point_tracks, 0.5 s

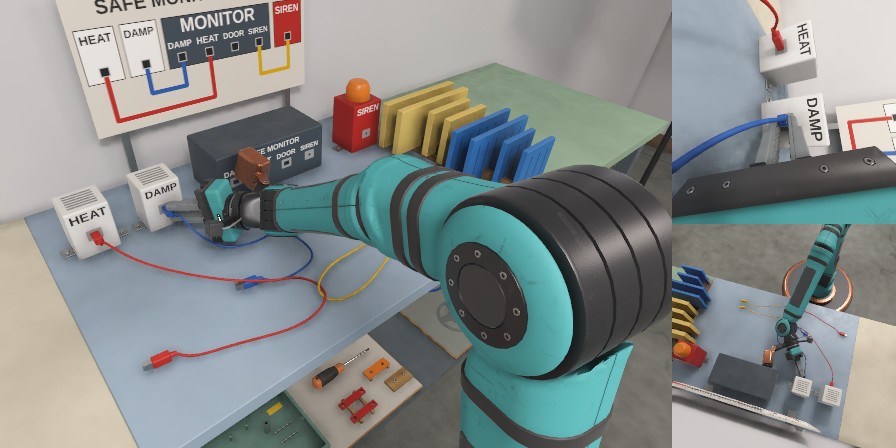R -303 -25 870, -95 -1 30, -17 -82 -55, 13. Camera 579, 4 -78 -62
0: (231.2, 209.9, 0.834)
1: (178.3, 217.3, 0.880)
2: (172.0, 202.6, 0.861)

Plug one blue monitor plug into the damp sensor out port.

0: (231.4, 210.2, 0.835)
1: (178.1, 217.4, 0.879)
2: (173.0, 205.9, 0.865)
